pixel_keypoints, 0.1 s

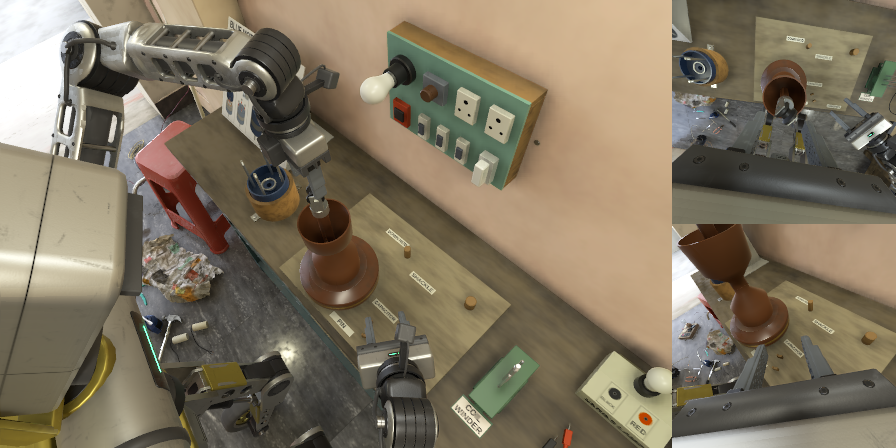R 88 174 709, -3 -40 92, 98 -19 -5, 48. L -44 -71 631, 17 53 83, 57 64 -52, 52. Base. Camera 1624, -14 -53 -83

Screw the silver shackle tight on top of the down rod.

R560720500 L419339498463440496440402499 B500500500
